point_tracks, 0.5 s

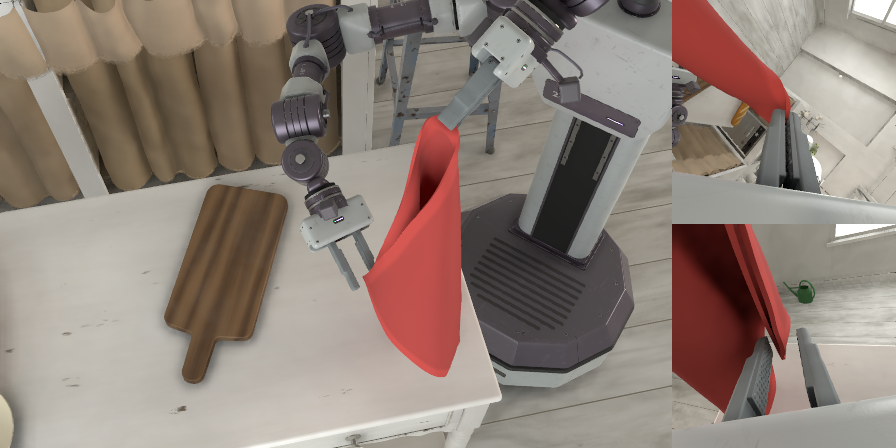R 51 99 1324, 45 88 -15, -88 41 -24, 28. L 124 -112 960, -64 72 27, -36 3 -93, 2. Camera 2175, -1 -52 -85
0: (333.4, 218.8, 1.342)
1: (379.6, 277.7, 1.330)
2: (353.5, 290.4, 1.318)
10: (511.9, 47.9, 0.927)
11: (438.7, 127.0, 0.949)
12: (443.3, 128.5, 0.970)

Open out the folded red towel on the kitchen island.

0: (333.1, 219.1, 1.342)
1: (371.8, 281.7, 1.327)
2: (360.8, 287.0, 1.322)
10: (512.2, 47.8, 0.927)
11: (439.1, 127.0, 0.950)
12: (443.2, 128.3, 0.969)
